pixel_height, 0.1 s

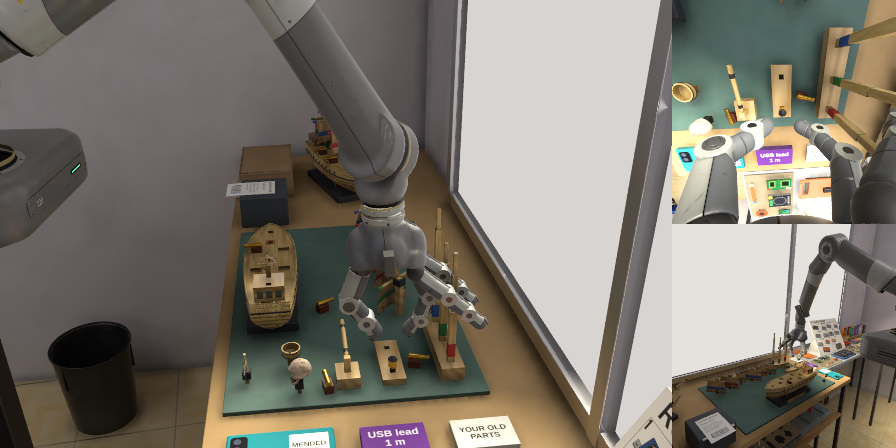R 64 563 821, 7 100 0, 100 -7 2, 27, tips 0 -27 176, 30 124 157, 0 24 178, -30 125 157. Base. Camera 668, -1 43 90, 100 3 0

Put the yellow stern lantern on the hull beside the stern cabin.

R392332090500494499500t500501500i500500500m500500500r500500500
